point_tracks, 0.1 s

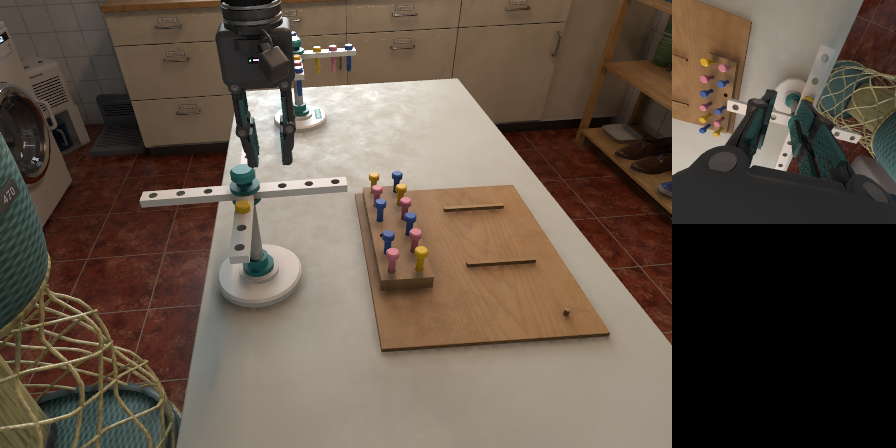R -86 -102 605, 3 79 61, -99 8 -6, 30. Base. Camera 573, -2 -79 -62
0: (255.9, 48.3, 0.532)
1: (287.8, 142.0, 0.607)
2: (248.5, 144.8, 0.604)
base: (0.000, 0.000, 0.000)

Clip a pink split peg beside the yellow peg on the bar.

0: (299.0, 54.6, 0.543)
1: (325.1, 145.9, 0.618)
2: (286.7, 148.5, 0.615)
